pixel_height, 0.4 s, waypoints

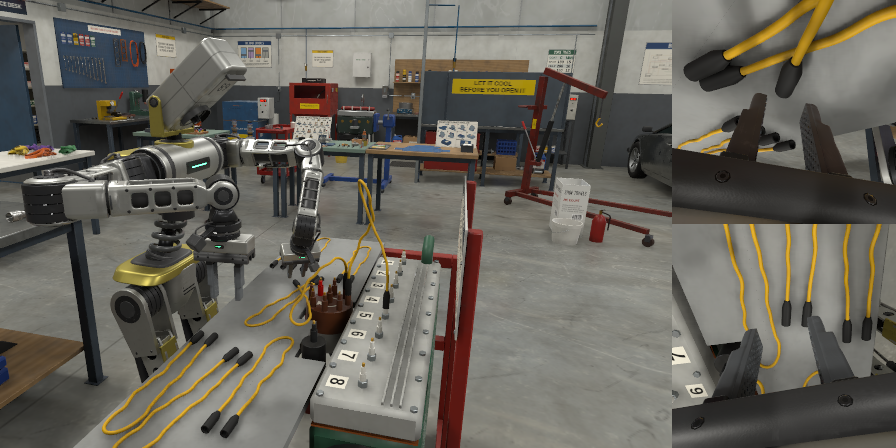R -215 414 892, 0 100 0, -99 0 17, 41. L -112 563 1363, -16 85 50, -95 0 -30, 31. Base. Camera 610, 0 28 96, 100 -2 0

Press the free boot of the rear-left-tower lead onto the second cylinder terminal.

R226292196 L295281015499502500500 B500500500
